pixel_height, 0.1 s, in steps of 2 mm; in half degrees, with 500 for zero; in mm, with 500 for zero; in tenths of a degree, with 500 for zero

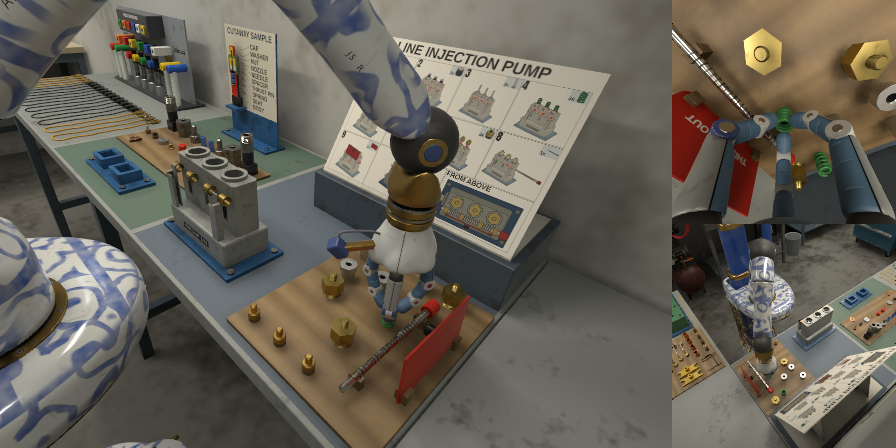R 108 390 394, 1 100 0, 29 0 96, 17, tips 0 -17 146, 14 8 146, -14 8 146. Base. Camera 1237, 4 54 84, 100 -7 0

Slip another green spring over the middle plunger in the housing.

R390294432500500500485t500507497i491495495m509495495 B500500500
